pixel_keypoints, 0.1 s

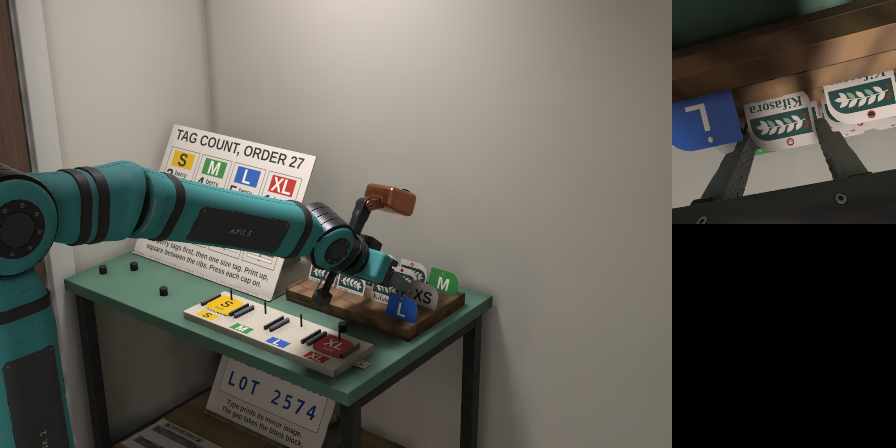R 88 98 1721, 50 36 79, -78 -22 59, 60. Camera 786, -2 -93 -37

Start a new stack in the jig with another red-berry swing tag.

R519529499569572500535555498
